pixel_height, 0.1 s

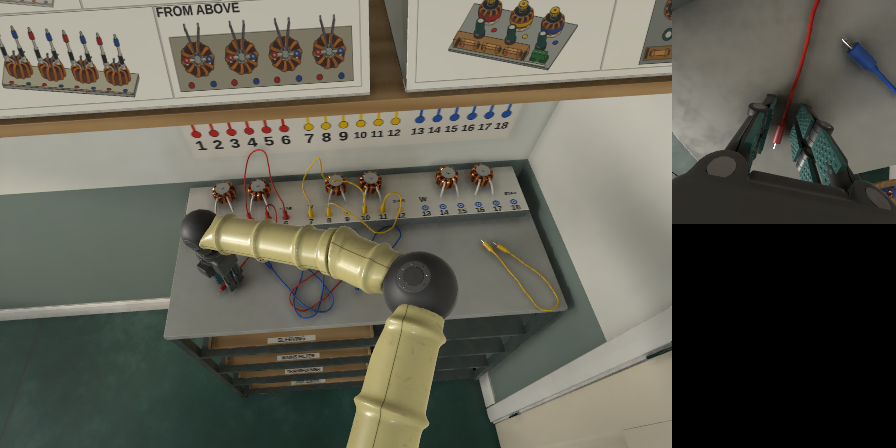R -304 946 454, 0 100 0, 85 -1 -53, 29. Base. Camera 965, -2 84 54, 100 3 0

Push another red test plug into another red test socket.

R228277017500500500501 B500500500
